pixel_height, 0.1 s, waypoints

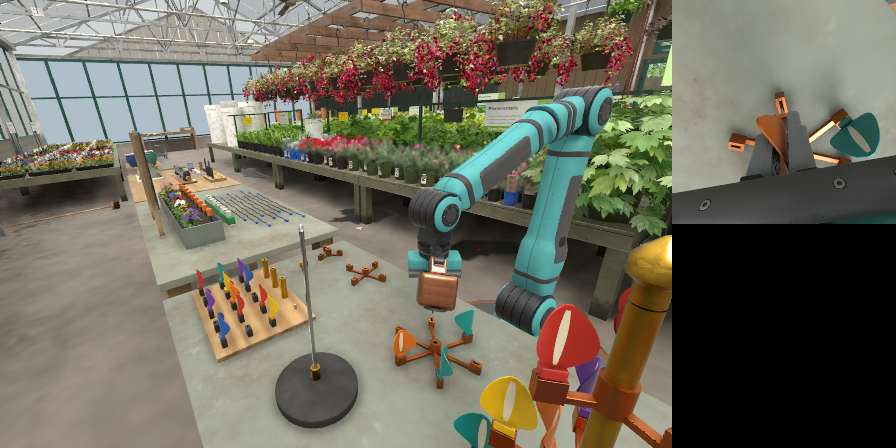R 207 433 612, 5 100 0, 98 -5 -20, 9. Base. Camera 509, -2 35 94, 100 5 0

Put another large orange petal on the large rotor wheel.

R432304063500500500491 B500500500
